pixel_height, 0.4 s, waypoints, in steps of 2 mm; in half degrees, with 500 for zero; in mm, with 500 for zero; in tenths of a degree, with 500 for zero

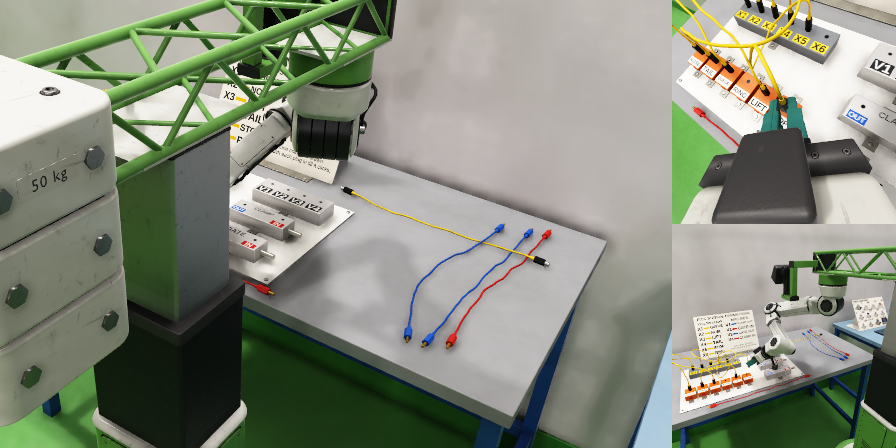R -277 844 1510, -16 63 76, 98 1 20, 13. Base. Camera 1813, 4 53 85, 100 -8 0

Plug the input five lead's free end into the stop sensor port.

R184188466502501500487 B500500500
